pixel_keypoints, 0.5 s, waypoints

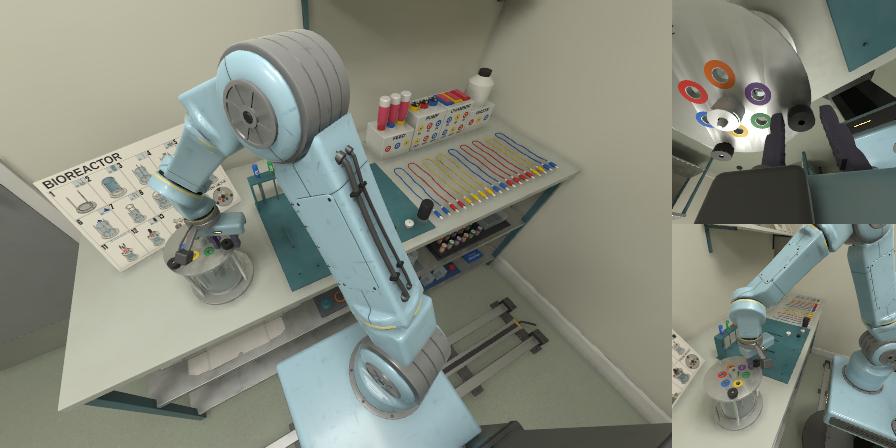R -278 46 628, 0 63 78, 100 -7 5, 36. Base. Camera 710, 0 -63 -78

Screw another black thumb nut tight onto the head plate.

R365485482379550460393521509 B500500500
